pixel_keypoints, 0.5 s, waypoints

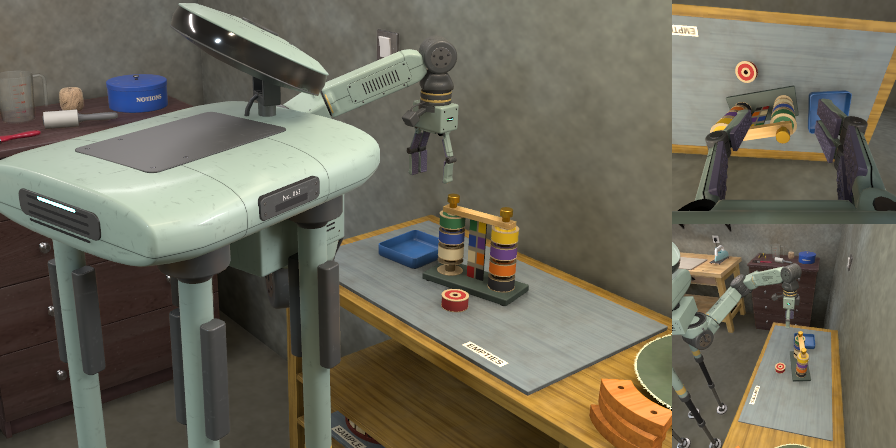R 204 -112 1867, 0 93 36, -64 -28 72, 74. Base. Camera 866, 0 -93 -37

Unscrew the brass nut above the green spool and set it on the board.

R618348525624434531607423519 B500500500
